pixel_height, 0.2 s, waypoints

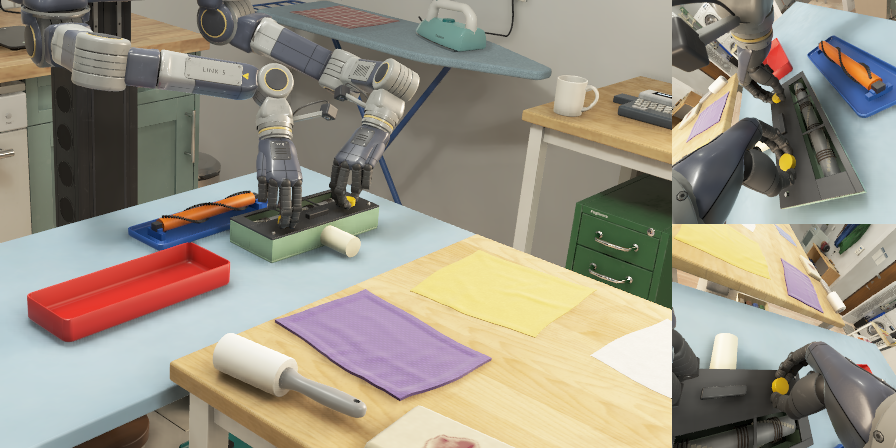R -40 704 1707, -1 100 0, 23 0 -97, 20, tips 16 29 125, 23 63 125, 6 63 125, -10 40 63, -21 39 57. L 72 703 1820, 1 100 1, 56 -1 83, 19, tips 15 -29 124, 24 -62 125, 6 -63 126, -10 -40 64, -22 -39 58. Base. Camera 768, 3 38 92, 100 -7 0

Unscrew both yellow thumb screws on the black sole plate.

R284217064500452500485t499511497i500496498m500494498r500500497l501500497 L347197064500451500484t501488497i499508498m500509497r500500497l501499497 B500500500
